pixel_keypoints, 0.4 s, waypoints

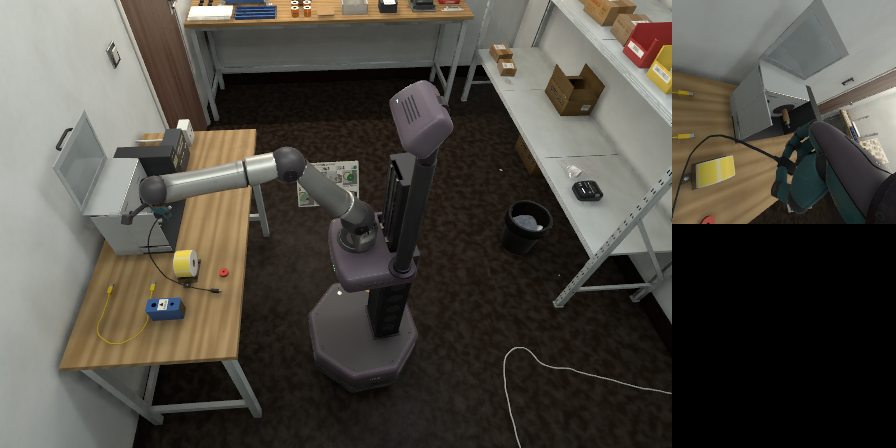R -536 -32 1281, 14 50 86, -74 -52 42, 6, tips 18 31 107, 18 59 108, 6 45 63, -10 43 56, -22 42 51. Base. Camera 2115, 0 -63 -77

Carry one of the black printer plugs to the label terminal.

R315424402337457418333455412t500501498i500495498m500500500r500499500l501500500 B500500500
